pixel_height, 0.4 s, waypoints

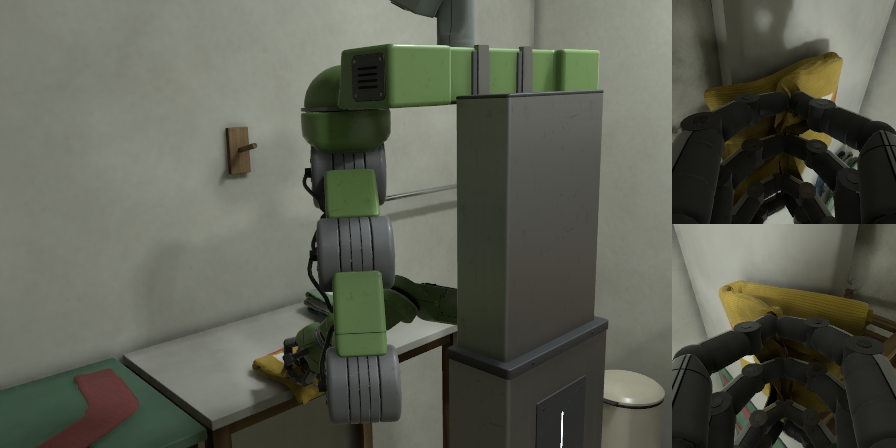R -35 538 1264, -58 64 51, 43 77 -48, 0, tips 19 -10 145, 18 2 141, -18 5 143, -18 -5 143. L -101 537 1203, -45 64 62, -43 -77 47, 0, tips 18 11 144, 18 -5 142, -18 -4 142, -18 5 143. Base. Camera 579, -1 20 98, 100 4 0

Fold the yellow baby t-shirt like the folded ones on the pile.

R335358033502495502500t500526484i500470479m500467477r500534476 L304372034502496502500t500474485i500533477m500532478r500467477 B500500500
